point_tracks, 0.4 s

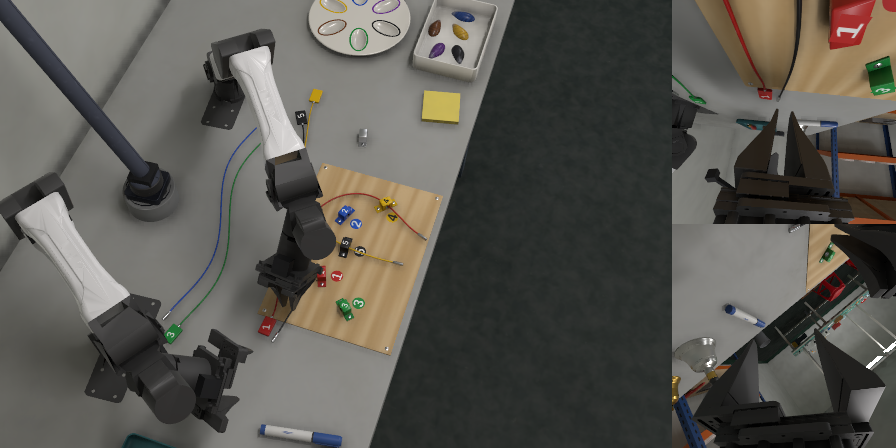R -151 233 1273, 77 21 60, 28 -96 -2, 75. L -80 137 1427, -25 91 34, 90 34 -27, 16. Camera 1340, -1 -52 -86
0: (168.9, 364.9, 1.201)
1: (229.5, 402.2, 1.274)
2: (246.2, 343.8, 1.272)
10: (305.2, 239.6, 1.386)
11: (298.2, 305.4, 1.422)
12: (280.2, 297.9, 1.431)

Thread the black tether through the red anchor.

0: (168.9, 365.0, 1.201)
1: (229.4, 402.3, 1.274)
2: (246.2, 343.9, 1.272)
10: (306.7, 245.6, 1.393)
11: (297.6, 310.6, 1.429)
12: (280.2, 302.3, 1.439)
